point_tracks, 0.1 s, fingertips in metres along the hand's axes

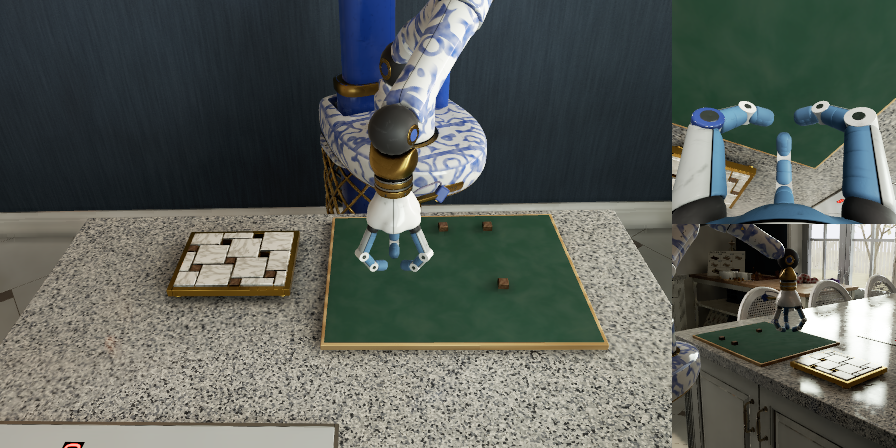R 99 69 1021, 6 83 56, -9 56 -82, 26, tips 0 -21 132, 19 10 133, -18 10 133. Base. Camera 694, -5 -82 -56
0: (392.7, 204.1, 0.954)
1: (393.2, 255.5, 1.040)
2: (392.9, 272.1, 1.002)
3 thumb: (0.000, -0.021, 0.132)
4 index: (0.019, 0.010, 0.133)
5 middle: (-0.018, 0.010, 0.133)
base: (0.000, 0.000, 0.000)

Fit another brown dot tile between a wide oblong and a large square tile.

0: (427.8, 205.0, 0.947)
1: (425.3, 256.2, 1.033)
2: (426.0, 273.2, 0.995)
4 index: (0.019, 0.010, 0.132)
5 middle: (-0.019, 0.010, 0.133)
